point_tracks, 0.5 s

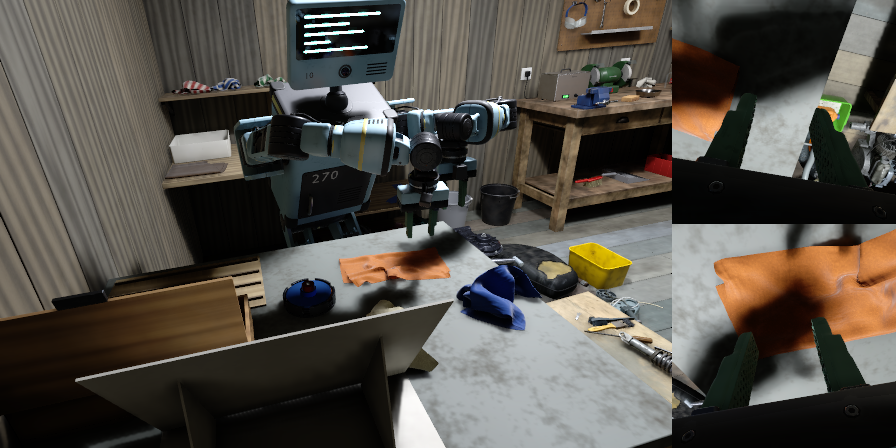R 208 17 981, 6 85 52, -99 11 -6, 44. L 323 -58 1100, 8 93 35, 97 -15 18, 44. Base. Camera 558, -7 -91 -42
0: (421.9, 186.5, 0.918)
1: (431.8, 228.6, 0.983)
2: (406.5, 231.5, 0.979)
10: (452.7, 159.4, 1.058)
11: (462.0, 200.7, 1.106)
12: (440.9, 203.8, 1.094)
base: (0.000, 0.000, 0.000)

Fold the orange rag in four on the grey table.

0: (434.4, 196.7, 0.926)
1: (442.9, 237.5, 0.993)
2: (417.9, 240.2, 0.989)
10: (441.3, 173.5, 1.060)
11: (451.5, 214.8, 1.103)
12: (429.1, 217.0, 1.099)
base: (0.000, 0.000, -0.001)
